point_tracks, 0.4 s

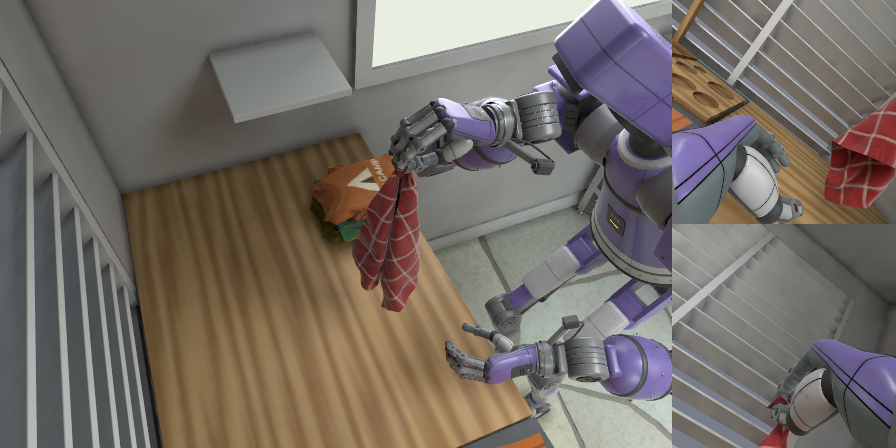R 94 -86 711, -82 54 21, -47 -42 -78, 0, tips 17 39 123, 21 52 124, 4 45 125, -12 47 121. L 240 220 975, -70 -35 61, 69 -53 48, 41, tips 15 -19 125, 21 -75 125, 4 -75 125, -12 -75 122. Base. Camera 1823, 0 -62 -78
0: (476.9, 112.1, 0.686)
1: (404.8, 165.6, 0.719)
2: (399.5, 158.3, 0.704)
3: (0.017, 0.039, 0.123)
4: (0.021, 0.052, 0.124)
5: (0.004, 0.045, 0.125)
6: (-0.012, 0.047, 0.121)
10: (517.0, 370.6, 0.902)
11: (468.4, 327.2, 0.990)
12: (450.1, 347.7, 0.960)
13: (0.015, -0.019, 0.125)
14: (0.021, -0.075, 0.125)
15: (0.004, -0.075, 0.125)
16: (-0.012, -0.075, 0.122)
base: (0.000, 0.000, 0.000)

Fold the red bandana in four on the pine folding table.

0: (484.8, 113.2, 0.663)
1: (409.9, 168.4, 0.696)
2: (404.6, 161.0, 0.680)
3: (0.017, 0.051, 0.118)
4: (0.020, 0.044, 0.121)
5: (0.004, 0.042, 0.123)
10: (503.8, 359.1, 0.944)
11: (450.6, 319.8, 1.013)
12: (437.2, 343.7, 0.980)
